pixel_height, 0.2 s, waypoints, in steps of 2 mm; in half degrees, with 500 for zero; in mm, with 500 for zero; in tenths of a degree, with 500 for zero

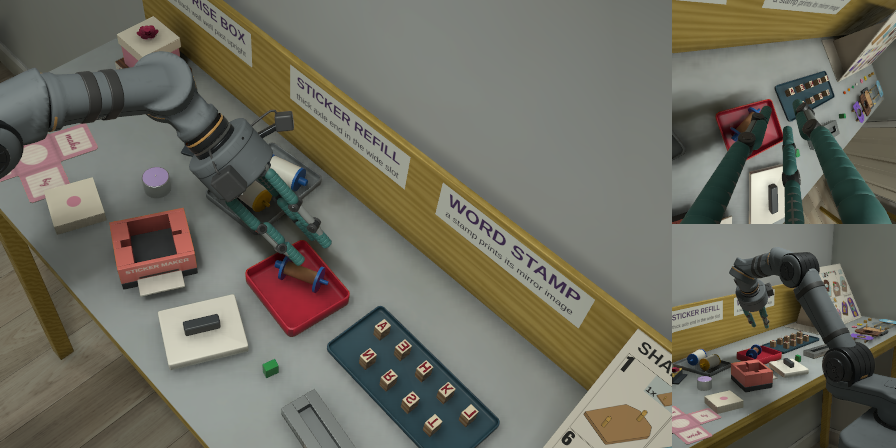R 8 922 673, 64 71 -28, 66 -70 -28, 40. Base. Camera 1884, 4 79 61, 100 -5 0

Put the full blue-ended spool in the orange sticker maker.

R308241481 B503500500
